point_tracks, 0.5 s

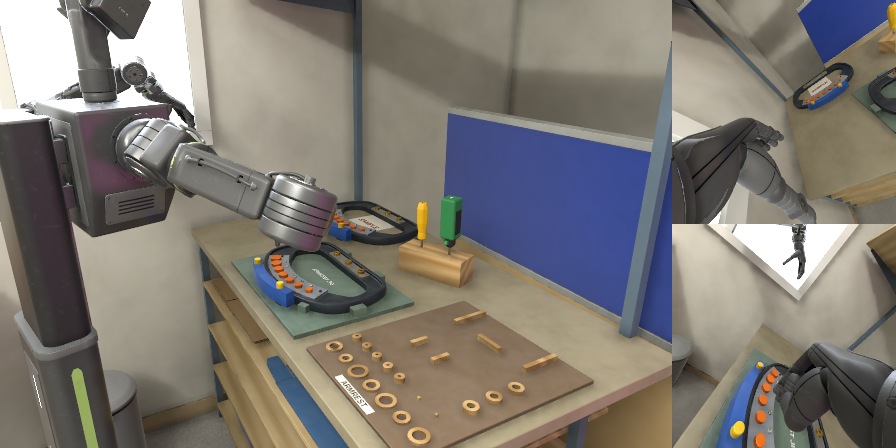R -133 43 1207, -17 80 58, -30 -60 74, 0, tips 18 37 68, 15 40 104, 5 37 62, -9 34 56, -19 33 51. L -471 -279 1548, 3 94 33, -75 24 -62, 81, tips 13 10 103, 18 -89 104, 3 -90 105, -11 -90 102, -24 -88 86. Base. Camera 609, -2 -94 -33
0: (283.5, 199.0, 1.138)
1: (278.6, 244.5, 1.200)
2: (276.7, 239.1, 1.215)
3: (0.018, 0.037, 0.068)
4: (0.015, 0.040, 0.104)
5: (0.005, 0.037, 0.062)
6: (-0.009, 0.034, 0.056)
7: (-0.019, 0.033, 0.051)
10: (171.2, 87.5, 1.509)
11: (160.3, 131.3, 1.517)
12: (192.0, 126.9, 1.580)
13: (0.013, 0.010, 0.103)
14: (0.018, -0.089, 0.104)
15: (0.003, -0.090, 0.105)
16: (-0.011, -0.090, 0.102)
17: (-0.024, -0.088, 0.086)
base: (0.000, 0.000, 0.000)

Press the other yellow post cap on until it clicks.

0: (283.3, 198.0, 1.137)
1: (278.4, 243.5, 1.199)
2: (276.5, 238.1, 1.214)
3: (0.018, 0.038, 0.068)
4: (0.014, 0.038, 0.104)
5: (0.005, 0.036, 0.063)
10: (171.0, 87.6, 1.508)
11: (160.2, 131.4, 1.517)
12: (191.9, 127.0, 1.579)
